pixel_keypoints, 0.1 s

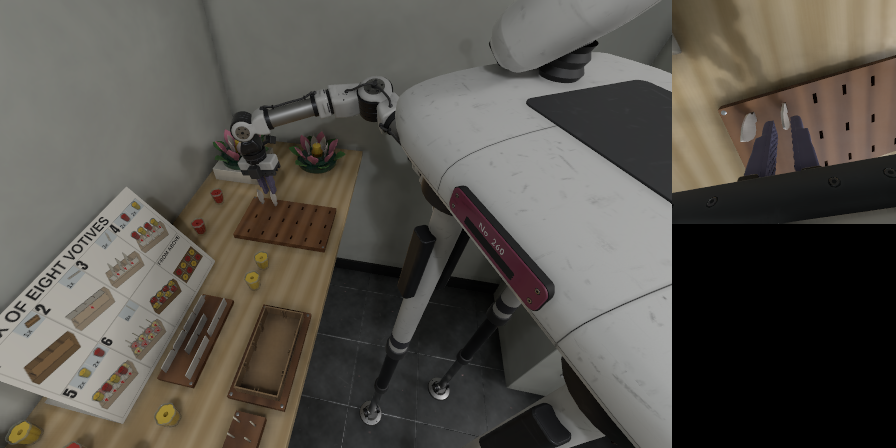R -214 -111 1030, 17 69 70, 96 4 -28, 17. Base. Camera 768, 0 -67 -74

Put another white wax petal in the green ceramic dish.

R422406512430451511440451511 B500500500
